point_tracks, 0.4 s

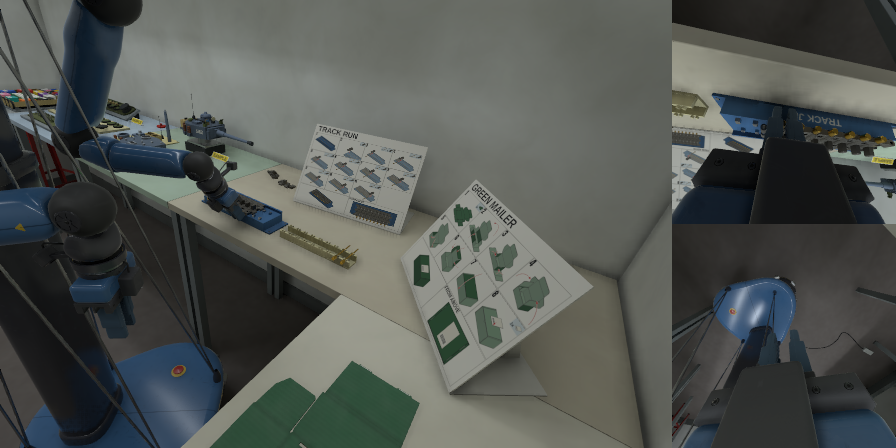R -368 173 561, -9 87 49, 10 50 -86, 18. L -309 -29 1031, 21 54 82, -83 -34 44, 8. Base. Camera 547, 9 -87 -49
0: (102.5, 267.9, 0.502)
1: (125.4, 315.6, 0.577)
2: (115.0, 332.7, 0.545)
10: (217.6, 190.1, 0.933)
11: (233.8, 212.2, 1.037)
12: (240.0, 215.2, 1.024)
base: (0.000, 0.000, 0.000)

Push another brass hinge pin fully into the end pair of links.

0: (102.8, 267.8, 0.503)
1: (125.7, 315.6, 0.578)
2: (115.3, 332.6, 0.545)
10: (217.5, 190.1, 0.933)
11: (232.1, 211.5, 1.041)
12: (241.7, 216.0, 1.021)
